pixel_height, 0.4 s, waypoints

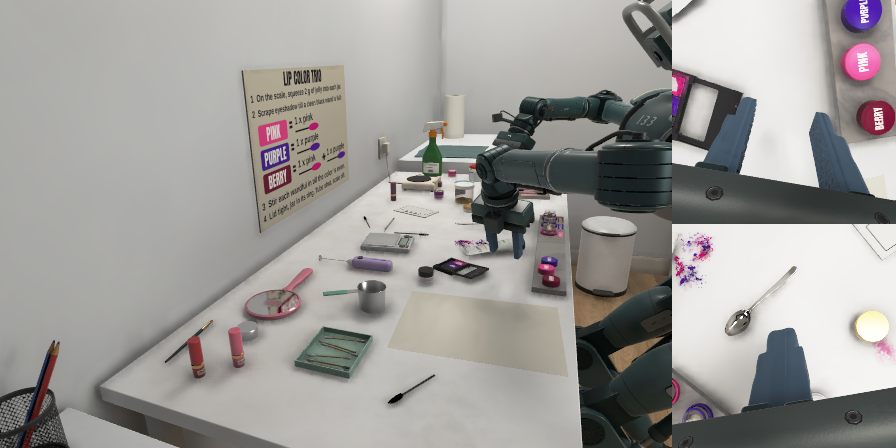R 448 316 1313, -53 83 -21, -35 1 94, 0. L 339 384 909, 23 94 26, 70 3 -71, 43. Base. Camera 458, -2 32 95, 100 5 0

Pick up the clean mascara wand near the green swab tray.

R496172142 L480276069489503510500 B500500500
